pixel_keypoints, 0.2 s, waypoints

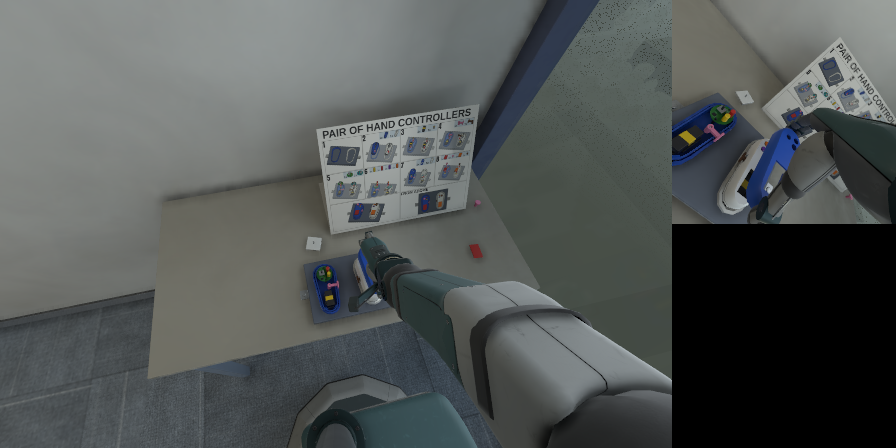R 84 102 698, 7 46 88, -23 -85 47, 96, tips 15 -20 119, 21 110 122, 4 110 124. Base. Head 77 60. Camera 764, 0 -50 -87

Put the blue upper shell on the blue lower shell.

R537533500t499505502i499494502m500496500 B448500500
